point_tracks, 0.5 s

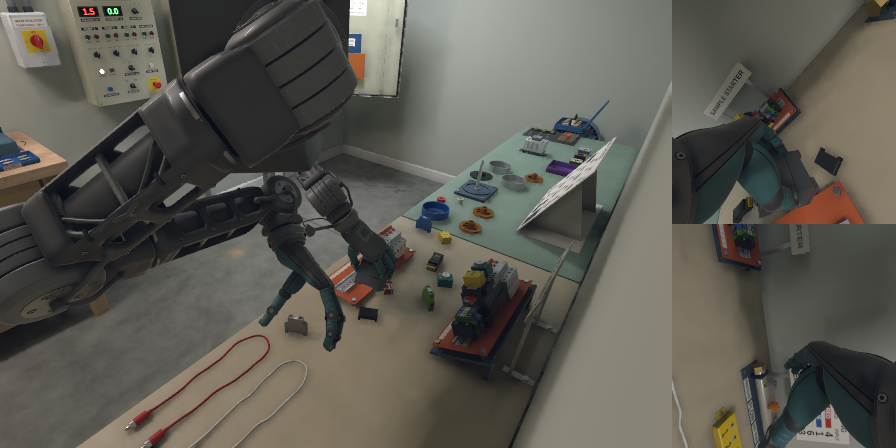R -62 173 630, -29 94 -18, 93 23 -27, 96, tips 15 -12 123, 21 106 124, 4 106 125, -13 107 122. L 82 118 940, 14 72 68, -82 -30 49, 52, tips 17 -13 125, 21 -81 125, 4 -80 125, -13 -80 121. Base. Camera 687, 2 -86 -51
0: (318.8, 258.6, 0.652)
1: (265.1, 318.7, 0.646)
2: (330.1, 340.8, 0.614)
3: (0.015, -0.012, 0.123)
4: (0.021, 0.106, 0.124)
5: (0.004, 0.106, 0.125)
6: (-0.013, 0.107, 0.122)
10: (364.6, 237.3, 0.859)
11: (356.4, 266.4, 0.958)
12: (382.2, 277.2, 0.923)
13: (0.017, -0.013, 0.125)
14: (0.021, -0.081, 0.125)
15: (0.004, -0.080, 0.125)
16: (-0.013, -0.080, 0.121)
base: (0.000, 0.000, 0.000)

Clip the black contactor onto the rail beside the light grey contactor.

0: (318.8, 258.5, 0.652)
1: (265.2, 318.6, 0.646)
2: (330.1, 340.6, 0.615)
10: (344.1, 232.5, 0.921)
11: (352.1, 246.2, 1.036)
12: (370.1, 254.3, 1.005)
13: (0.018, -0.062, 0.107)
14: (0.021, -0.051, 0.118)
15: (0.005, -0.063, 0.121)
16: (-0.012, -0.072, 0.120)
